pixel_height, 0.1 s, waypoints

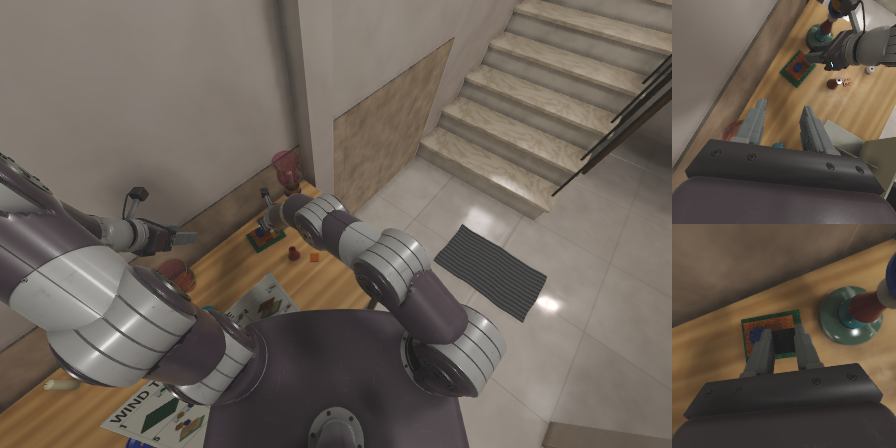R -237 797 514, -34 82 46, 80 0 60, 30. L -397 586 339, 19 84 51, 93 1 -37, 48. Base. Camera 892, 0 85 53, 100 0 0

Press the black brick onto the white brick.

R269221091499500499487 L180233307 B500500500
